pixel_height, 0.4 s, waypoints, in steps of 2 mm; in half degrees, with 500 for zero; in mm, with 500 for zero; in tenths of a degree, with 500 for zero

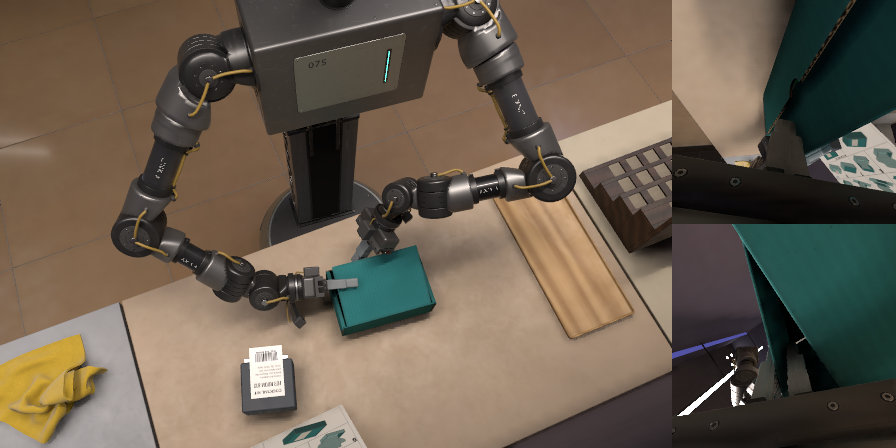R 49 1289 403, 99 7 11, -11 93 34, 9. L 63 1294 465, -46 77 -45, 40 -27 -88, 0. Base. Camera 2251, 1 92 40, 100 -1 0

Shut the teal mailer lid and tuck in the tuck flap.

R351281480501499499493 L358255484501499500501 B500500500
